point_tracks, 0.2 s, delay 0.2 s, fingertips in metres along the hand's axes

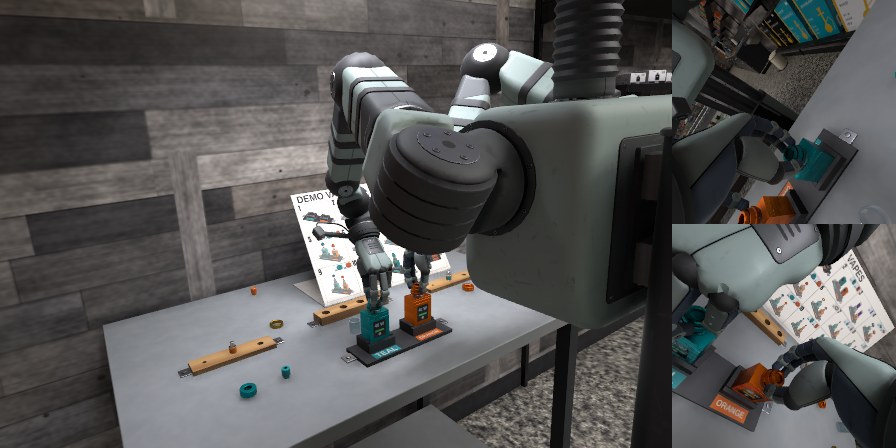R 169 126 886, 6 97 23, -36 -20 91, 18, tips 13 23 104, 21 53 106, 5 55 105, -9 36 47. L 72 146 834, 7 97 22, -36 -19 91, 18, tips 13 -24 104, 21 -55 105, 5 -56 105, -8 -36 47. Base. Camera 451, -7 -97 -24
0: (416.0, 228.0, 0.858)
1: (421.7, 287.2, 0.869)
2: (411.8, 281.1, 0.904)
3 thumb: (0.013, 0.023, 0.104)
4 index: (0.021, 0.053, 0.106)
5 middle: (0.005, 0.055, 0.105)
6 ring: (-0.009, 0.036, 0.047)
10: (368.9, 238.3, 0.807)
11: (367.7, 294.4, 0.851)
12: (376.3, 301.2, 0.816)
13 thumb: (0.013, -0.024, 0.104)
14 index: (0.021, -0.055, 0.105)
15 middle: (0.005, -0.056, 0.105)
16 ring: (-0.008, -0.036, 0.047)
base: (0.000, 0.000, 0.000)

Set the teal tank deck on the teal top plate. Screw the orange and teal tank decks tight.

0: (415.6, 227.8, 0.858)
1: (421.8, 287.3, 0.867)
2: (411.0, 280.7, 0.905)
3 thumb: (0.013, 0.021, 0.104)
4 index: (0.021, 0.054, 0.106)
5 middle: (0.005, 0.056, 0.105)
10: (369.2, 238.8, 0.807)
11: (367.5, 294.5, 0.853)
12: (376.8, 301.9, 0.815)
13 thumb: (0.013, -0.022, 0.105)
14 index: (0.020, -0.056, 0.105)
15 middle: (0.005, -0.057, 0.105)
